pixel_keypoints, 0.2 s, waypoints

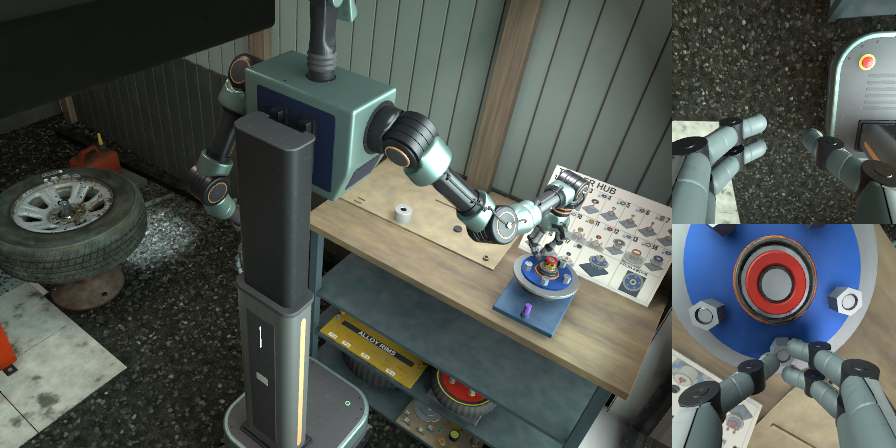R 608 80 1647, -14 78 61, -98 -2 -19, 3, tips 0 -12 144, 12 10 147, -12 5 144. L -314 176 1964, -16 74 66, 72 54 -43, 30, tips 0 24 145, 12 -23 147, -12 -23 147. Base. Camera 2028, 6 -78 -62

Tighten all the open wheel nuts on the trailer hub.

R716494500706541500697541499t500498500i500502500m500502500 L415537500417579499406565501t500500500i500500500m500500500 B500500500
